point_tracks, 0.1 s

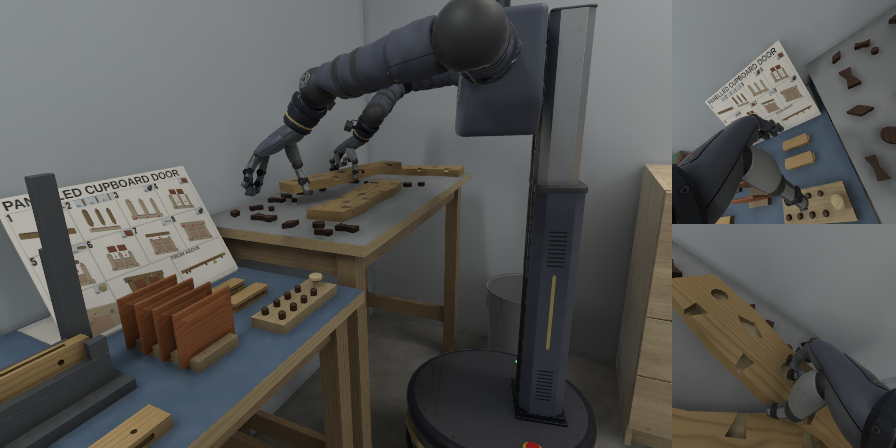R 30 -164 1406, 2 95 30, -77 -18 62, 53, tips 13 7 125, 20 42 64, 2 109 125, -14 107 121, -21 38 55. L -116 -73 879, 5 96 27, 95 3 -30, 96, tips 15 12 123, 21 -106 124, 4 -106 125, -13 -107 122, -28 -104 102. Base. Camera 1133, -5 -96 -27
0: (343.5, 137.5, 1.370)
1: (352.8, 175.1, 1.384)
2: (335.8, 172.8, 1.429)
3: (0.013, 0.007, 0.125)
4: (0.020, 0.042, 0.064)
5: (0.002, 0.109, 0.125)
6: (-0.014, 0.107, 0.121)
7: (-0.021, 0.038, 0.055)
10: (273.9, 129.2, 0.846)
11: (305.2, 188.2, 0.861)
12: (254.4, 187.8, 0.896)
13: (0.015, 0.012, 0.123)
14: (0.021, -0.106, 0.124)
15: (0.004, -0.106, 0.125)
16: (-0.013, -0.107, 0.122)
17: (-0.028, -0.104, 0.102)
base: (0.000, 0.000, 0.000)

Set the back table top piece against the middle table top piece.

0: (336.4, 137.8, 1.336)
1: (344.4, 176.0, 1.358)
2: (328.8, 174.5, 1.384)
3: (0.010, 0.049, 0.116)
5: (0.004, 0.090, 0.127)
6: (-0.012, 0.083, 0.124)
10: (274.2, 129.2, 0.846)
11: (305.5, 188.2, 0.861)
12: (254.6, 187.9, 0.896)
